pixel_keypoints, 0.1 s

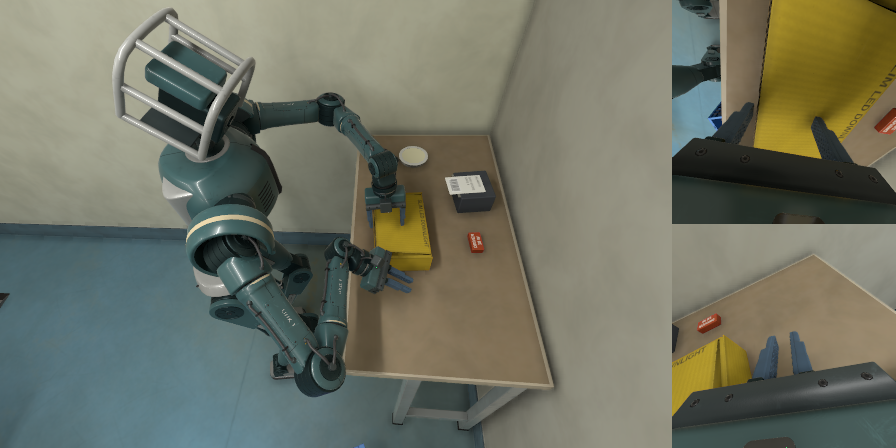R 190 162 968, 88 44 21, -29 82 -50, 18. L 152 -6 1086, 14 72 68, 99 -8 -12, 81. Base. Camera 965, -7 -60 -79

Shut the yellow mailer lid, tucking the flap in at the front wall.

R540554483577578492573597493 L542455516565498511529503517 B500500500
